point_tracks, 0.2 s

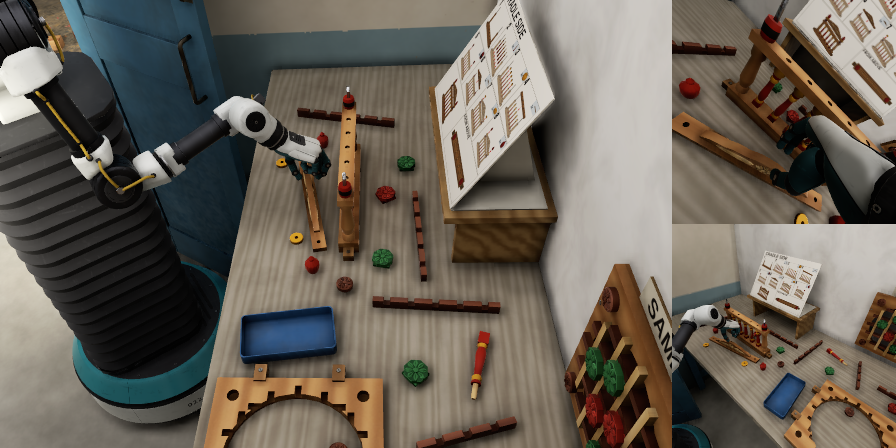R -66 -121 1401, 8 68 73, 99 -16 3, 30, tips 15 24 124, 24 70 125, 6 69 125, -10 41 65, -21 39 59. Base. Camera 1024, -6 -68 -73
0: (301.2, 133.0, 1.313)
1: (297.1, 174.2, 1.400)
2: (317.8, 171.0, 1.402)
3: (0.015, 0.024, 0.124)
4: (0.024, 0.070, 0.125)
5: (0.006, 0.069, 0.125)
6: (-0.010, 0.041, 0.065)
7: (-0.021, 0.039, 0.059)
base: (0.000, 0.000, 0.000)

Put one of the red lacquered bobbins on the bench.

0: (300.7, 128.6, 1.304)
1: (296.5, 170.3, 1.391)
2: (317.3, 167.1, 1.392)
4: (0.024, 0.070, 0.126)
5: (0.006, 0.070, 0.125)
7: (-0.021, 0.039, 0.060)
